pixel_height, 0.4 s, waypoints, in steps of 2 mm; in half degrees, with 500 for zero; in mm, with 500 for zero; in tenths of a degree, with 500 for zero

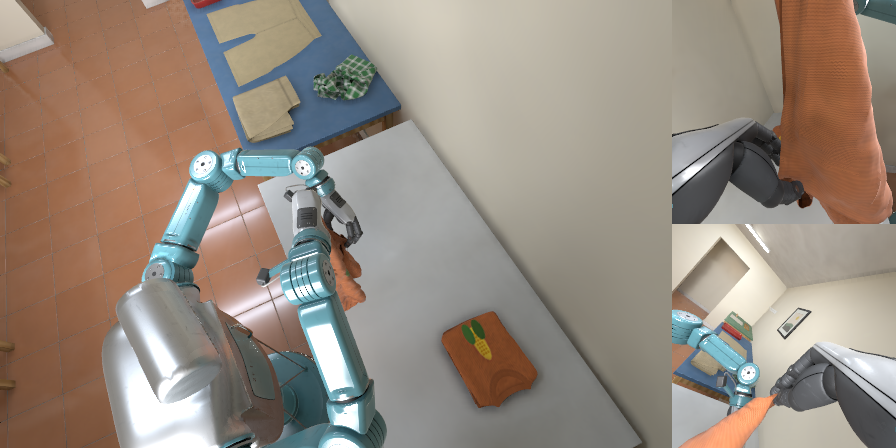R -134 686 391, -2 87 50, -3 -50 87, 0, tips 12 44 124, 21 47 124, 5 52 126. L -109 966 456, -13 91 -39, -88 8 46, 34, tips 15 -23 124, 21 -71 125, 4 -73 125. Base. Camera 2118, -11 88 46, 99 12 0

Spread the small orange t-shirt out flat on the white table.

R311209716500500500501t509537478i496477487m500485492 L338238577500500500487t500494500i500505499m500503500
